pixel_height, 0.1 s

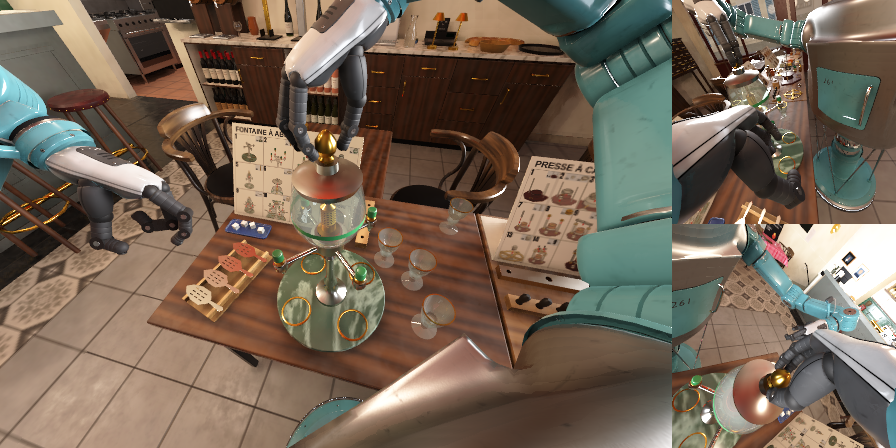R -12 143 266, 0 100 0, -93 0 -37, 28, tips 15 25 124, 24 68 125, 7 68 125. L -249 247 178, 9 88 -47, -98 -1 -21, 34, tips 15 -13 111, 16 -81 111, 6 -43 74. Base. Camera 574, 0 74 67, 100 0 0

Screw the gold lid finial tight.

R325144431500447500501t501499500i500501501m499500501 L151248327500500500500t500500500i500500500m500500500 B500500500
